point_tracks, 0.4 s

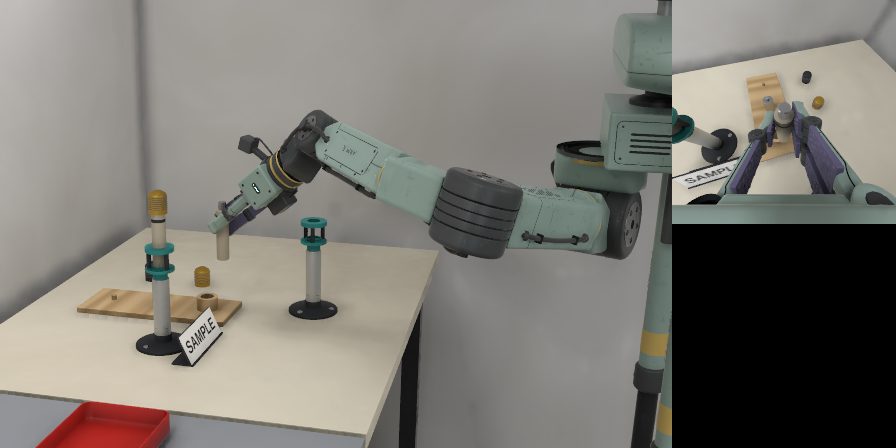R -184 -4 1538, -68 51 53, 49 -23 84, 20. Base. Camera 584, 1 -96 -28
0: (269.8, 182.1, 1.474)
1: (215.7, 223.5, 1.521)
2: (229.9, 217.9, 1.555)
base: (0.000, 0.000, 0.000)

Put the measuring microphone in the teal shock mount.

0: (309.5, 140.2, 1.455)
1: (258.6, 181.3, 1.516)
2: (269.9, 178.2, 1.538)
